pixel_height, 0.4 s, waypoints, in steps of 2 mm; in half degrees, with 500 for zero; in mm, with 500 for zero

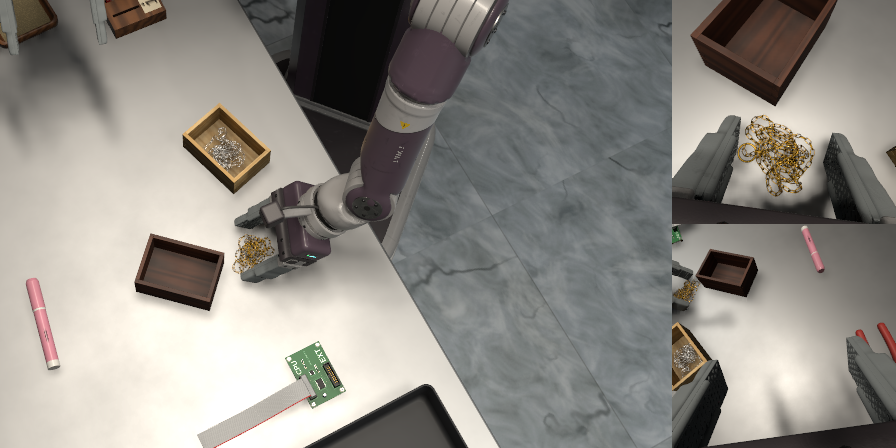R -217 1212 713, 13 73 -67, -98 -2 -21, 94. L 30 1403 519, -63 77 -9, -14 0 99, 66. Camera 2271, 9 93 37, 99 -10 0

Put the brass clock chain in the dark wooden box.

R056036530 L249249433499500500493
